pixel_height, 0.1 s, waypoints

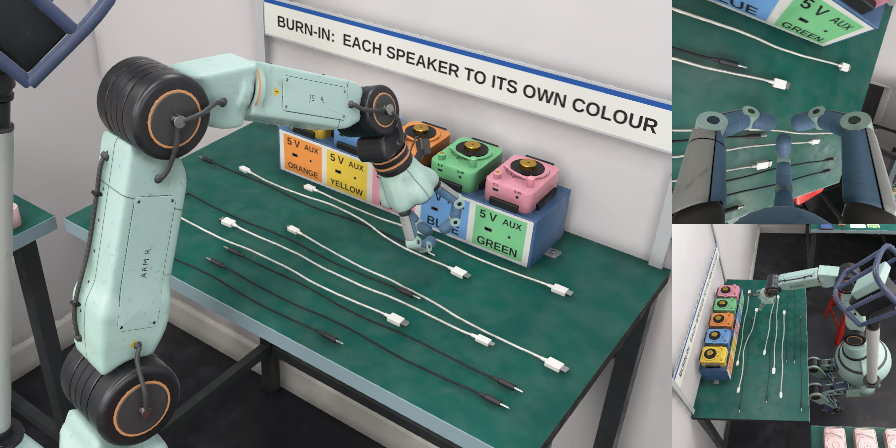R 164 738 1100, 47 88 2, 51 -25 -82, 19, tips 0 -18 132, 15 9 132, -15 8 132. Base. Camera 828, 0 54 84, 100 -1 0

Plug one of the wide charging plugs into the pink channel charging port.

R437236082500527498501t500500500i500500500m500500500 B500500500
